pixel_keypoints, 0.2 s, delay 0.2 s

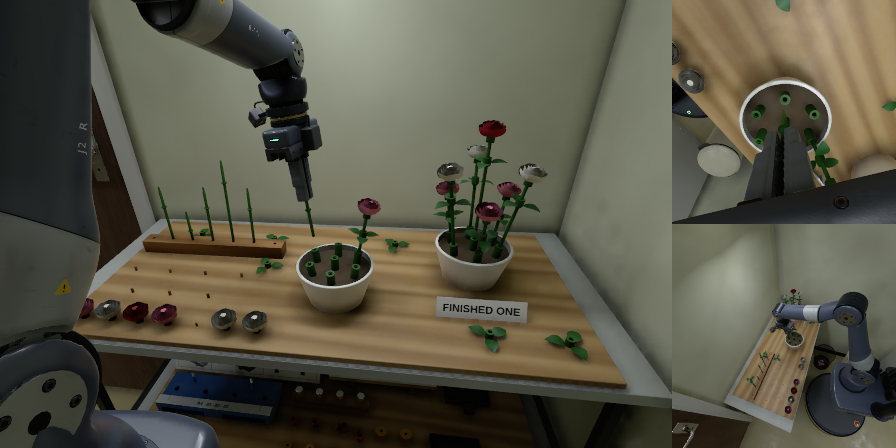R -56 -55 656, 16 91 37, 39 -41 83, 5. Base. Camera 477, -4 -88 -48

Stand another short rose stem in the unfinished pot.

R454358509465461512470455505 B500500500
